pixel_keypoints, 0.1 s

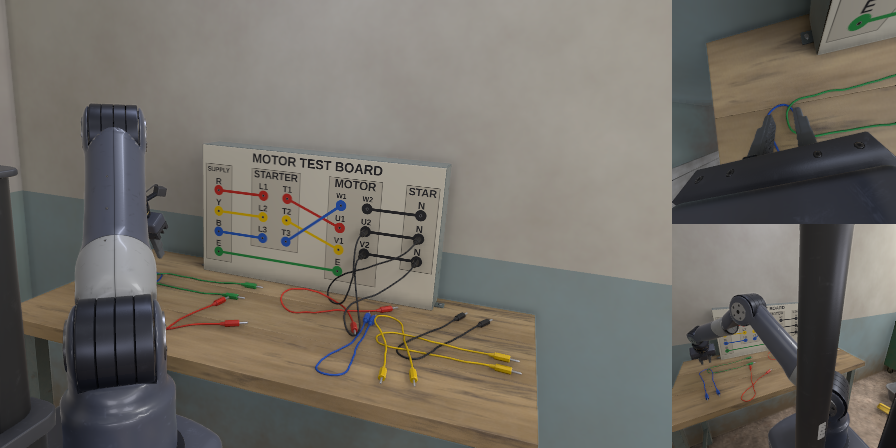R -460 70 1360, 8 72 69, 97 11 -22, 28. Base. Camera 503, 5 -97 -25

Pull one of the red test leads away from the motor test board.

R301466493308518494326521494 B500500500
